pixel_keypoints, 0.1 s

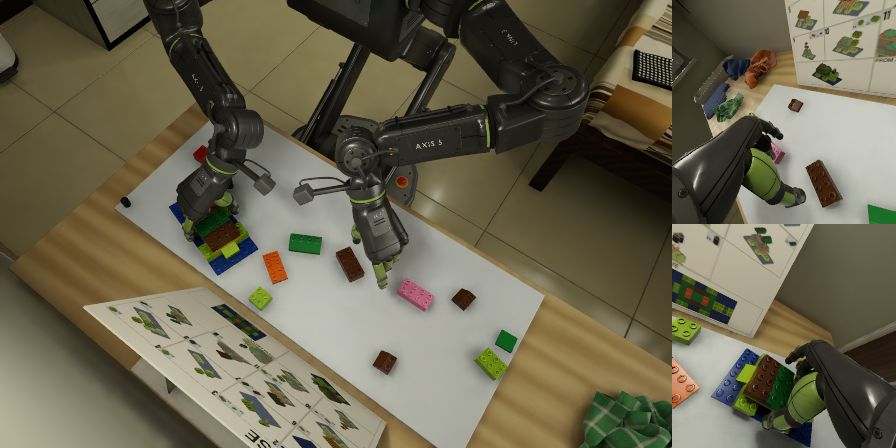R -241 -1 912, -4 46 89, -79 53 -31, 58, tips 14 -4 124, 14 95 125, 6 44 68, -10 40 59, -22 41 53. L 61 68 853, -2 46 89, -45 -80 40, 56, tips 15 2 124, 15 -95 125, 6 -44 74, -10 -40 66, -21 -39 60. Base. Camera 877, 3 -46 -89

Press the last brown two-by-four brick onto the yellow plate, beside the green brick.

R361443490391477490359507492t500500500i500500500m500500506r500500503l501499505 L539511500524530499541579502t500500500i500500500m500500500l500500500 B500500500
